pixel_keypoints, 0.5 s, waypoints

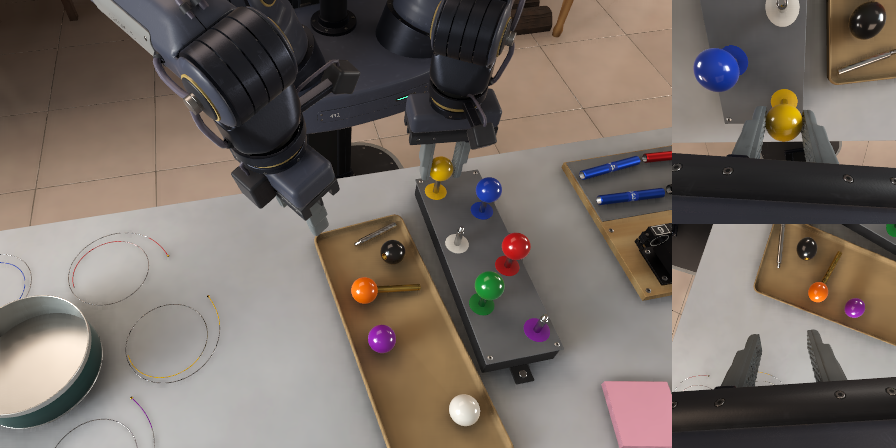R -38 -17 618, 16 46 88, 68 59 -43, 45. L 147 -78 783, 1 60 80, -100 8 -5, 34. Camera 664, 0 -60 -80

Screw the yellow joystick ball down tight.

R437383500446451500483502500 L617317500598409509608423492
